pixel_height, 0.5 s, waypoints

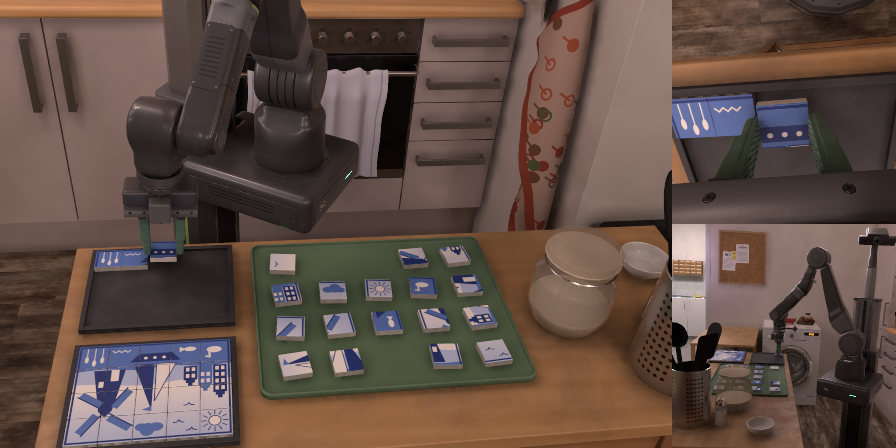R -237 783 958, -4 100 -1, 99 4 14, 41. Base. Camera 825, 3 60 80, 100 -6 0

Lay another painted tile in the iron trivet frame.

R161249030499501505490 B500500500
